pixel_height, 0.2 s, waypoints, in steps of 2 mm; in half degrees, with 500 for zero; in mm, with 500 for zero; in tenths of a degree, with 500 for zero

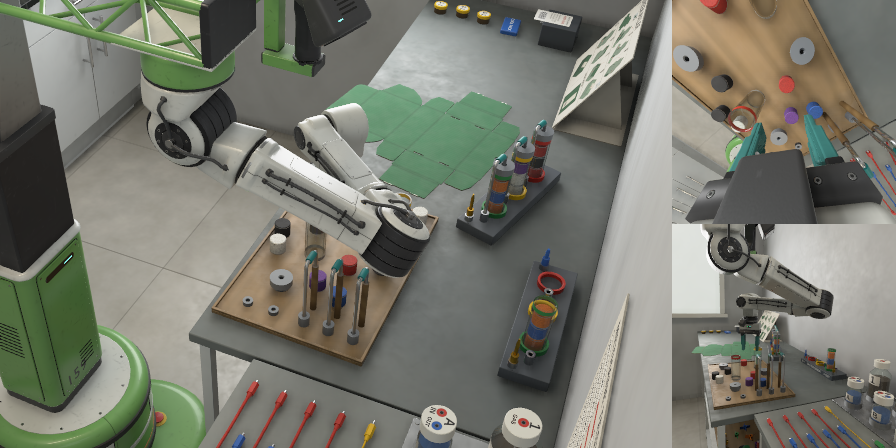R 69 1145 1364, 0 100 0, 64 0 -77, 56. Base. Camera 2121, 4 65 76, 100 -6 0

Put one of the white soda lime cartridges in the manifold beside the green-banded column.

R311206486500467500500 B500500500
